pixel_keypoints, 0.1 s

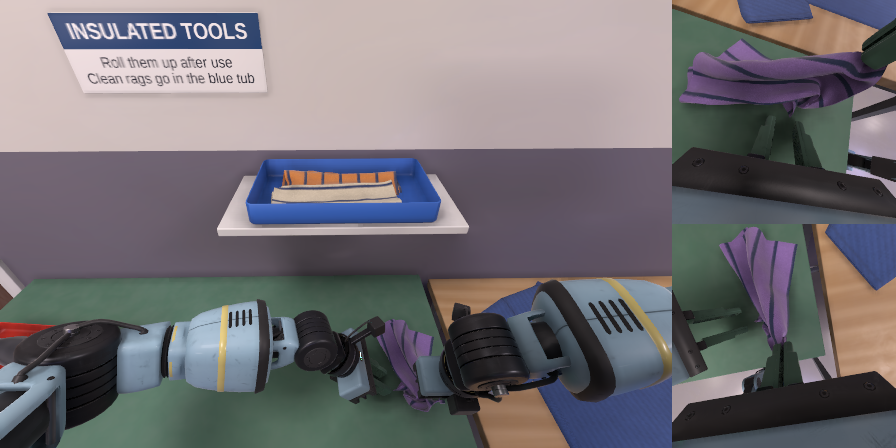R 175 285 509, 0 65 76, 100 -1 1, 3. L 91 312 596, 62 59 51, 11 58 -81, 25. Base. Head 0 36. Camera 634, 0 -81 -58

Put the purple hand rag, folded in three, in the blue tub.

R624719500593749500609748500 L513704503 B500500500
